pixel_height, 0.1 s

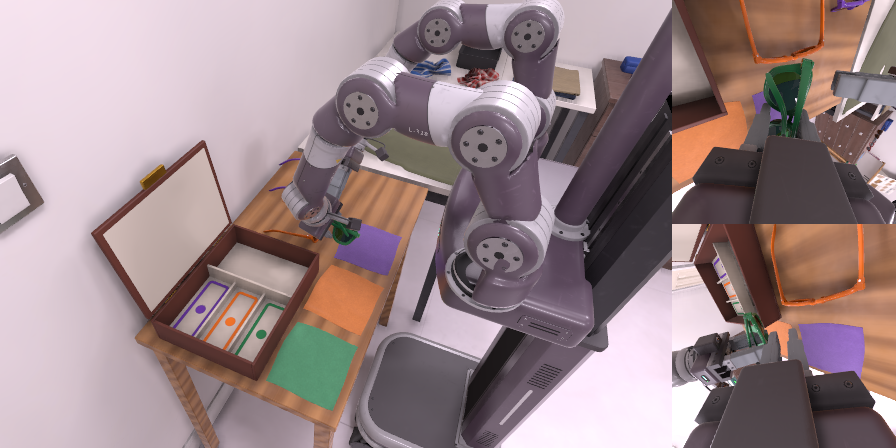R 29 676 795, -33 74 -59, 36 68 64, 14. L 26 695 699, 28 81 52, 49 -58 65, 37. Base. Camera 813, 4 70 71, 100 -5 0

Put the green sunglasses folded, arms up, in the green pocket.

R333190137504514492500 L325228123497515507498 B500500500
